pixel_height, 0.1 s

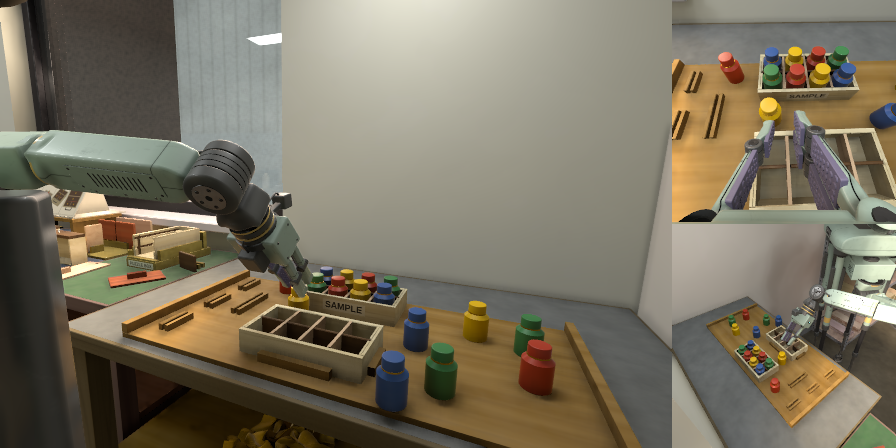R -70 201 583, 29 74 61, 90 0 -43, 24. Base. Camera 310, 0 17 99, 100 -2 0

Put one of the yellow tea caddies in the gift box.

R294265122508504496528 B500500500
